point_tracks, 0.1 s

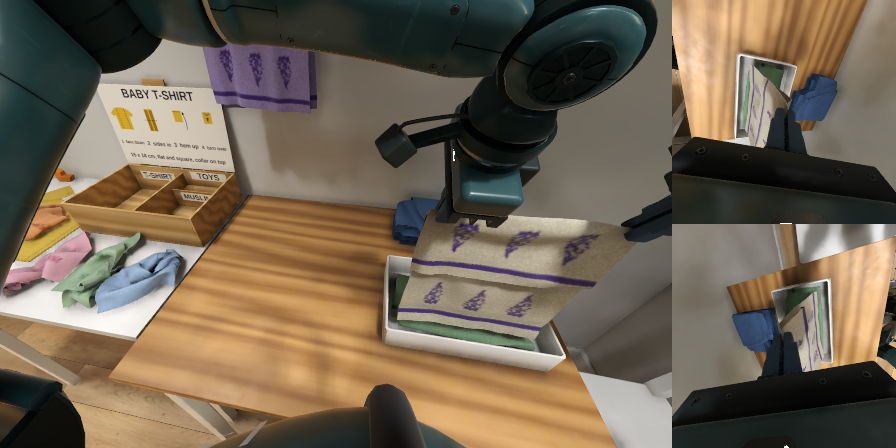R 360 6 304, 8 44 89, -16 89 -42, 2. L 142 -17 333, 7 43 90, 16 -90 42, 2. Base. Head 10 40. Camera 1300, 0 -77 -64
0: (795.0, 161.7, 0.197)
1: (637.1, 219.7, 0.309)
2: (643.7, 236.8, 0.299)
10: (487.7, 145.1, 0.225)
11: (444.5, 202.8, 0.338)
12: (444.9, 217.9, 0.329)
base: (0.000, 0.000, 0.000)
head: (0.173, 0.695)

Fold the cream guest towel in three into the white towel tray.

0: (779.5, 174.0, 0.203)
1: (631.3, 228.0, 0.315)
2: (637.0, 243.1, 0.306)
10: (482.7, 155.8, 0.233)
11: (442.3, 209.7, 0.345)
12: (442.6, 224.1, 0.336)
